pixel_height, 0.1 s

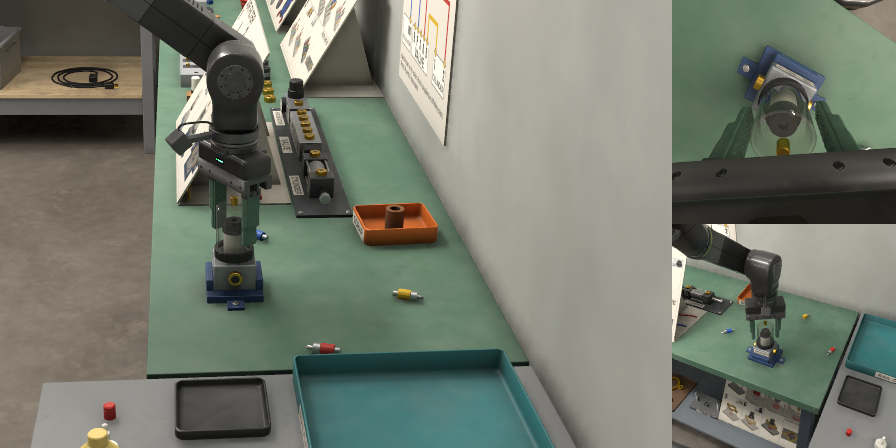R -117 656 1438, 0 100 0, -65 0 76, 61. Base. Camera 752, 2 41 91, 100 -4 0

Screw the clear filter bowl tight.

R233227096500446500500 B500500500
